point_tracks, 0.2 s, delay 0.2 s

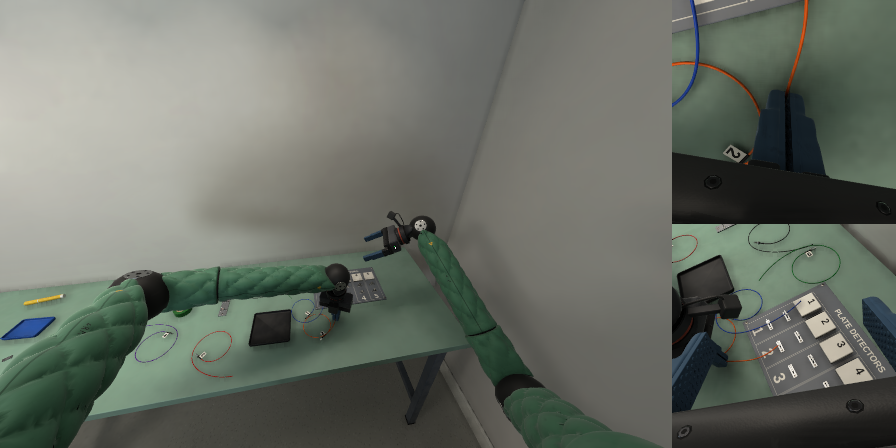R 119 90 848, -86 36 36, 14 -51 85, 110. L 0 347 840, -1 84 54, 96 16 -23, 2. Base. Camera 757, 0 -86 -52
0: (396.7, 236.0, 0.805)
1: (366.0, 257.9, 0.793)
2: (366.7, 237.1, 0.903)
10: (335.3, 294.2, 0.774)
11: (337.8, 316.2, 0.837)
12: (332.3, 314.8, 0.842)
base: (0.000, 0.000, 0.000)

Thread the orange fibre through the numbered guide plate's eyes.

0: (396.7, 236.0, 0.805)
1: (366.1, 257.9, 0.793)
2: (366.7, 237.1, 0.904)
10: (333.9, 289.6, 0.792)
11: (336.7, 311.6, 0.855)
12: (330.7, 310.1, 0.860)
